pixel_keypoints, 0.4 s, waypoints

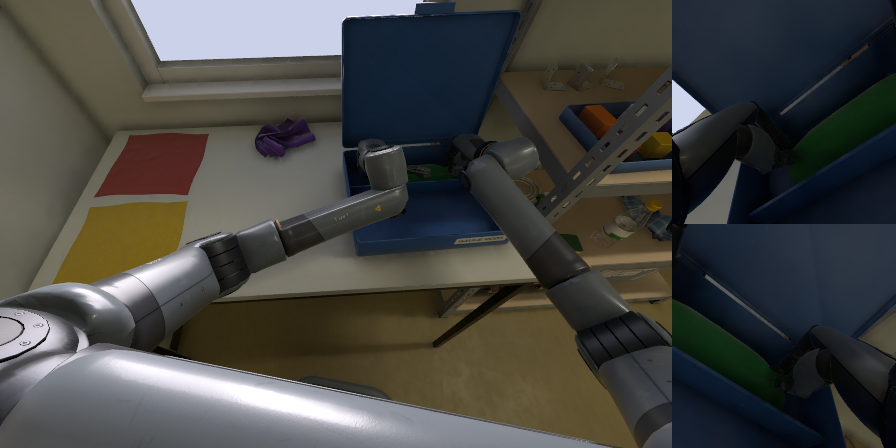R 307 -159 769, -3 32 95, -8 -94 32, 0, tips 15 38 124, 24 51 125, 6 54 125, -13 48 121. L 97 -145 761, -3 33 94, 9 94 -33, 0, tips 15 -37 124, 24 -50 125, 6 -51 125, -13 -48 121. Base. Head 10 56. Camera 1396, 0 -56 -83

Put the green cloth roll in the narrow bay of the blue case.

R631372519611416515610407516t505529487i499484493m500490495r500500500 L542379519535423515534414515t505471488i498517492m500509495r500500500 B500500500
